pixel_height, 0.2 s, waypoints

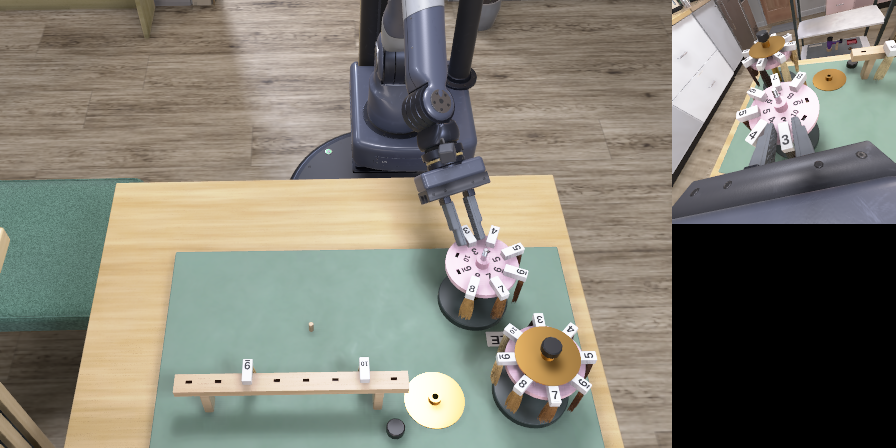R 221 1000 726, 31 55 -78, -93 0 -36, 24. Base. Camera 1144, 0 80 60, 100 0 0

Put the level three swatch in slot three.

R468230152500500500505 B500500500
